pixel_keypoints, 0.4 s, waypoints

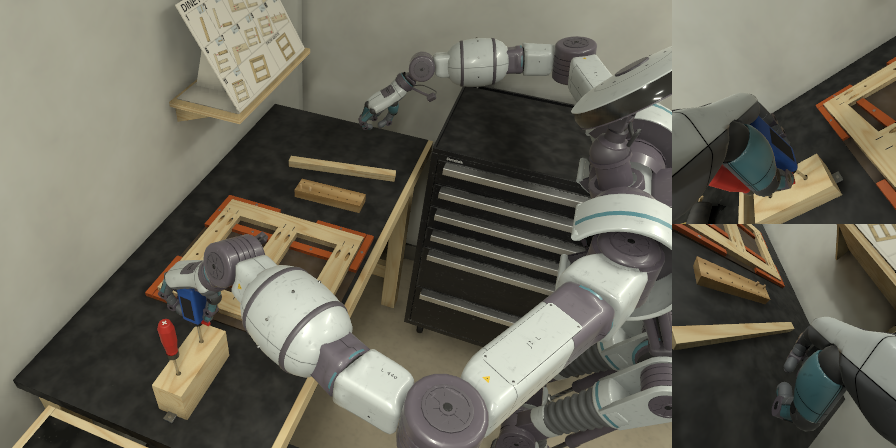R 126 -320 1954, -20 59 78, -91 18 -37, 8, tips 24 38 134, 26 79 135, 9 54 93. L -290 174 1229, -6 72 69, 93 30 -23, 35, tips 16 -30 153, 29 -85 155, 7 -86 154. Base. Camera 1154, 3 -75 -66

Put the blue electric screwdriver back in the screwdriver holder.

R531328475524369475519369477t500499500i500500500m500500501 L354565500373630499348615500t500501500i500499500m500499500 B500500500
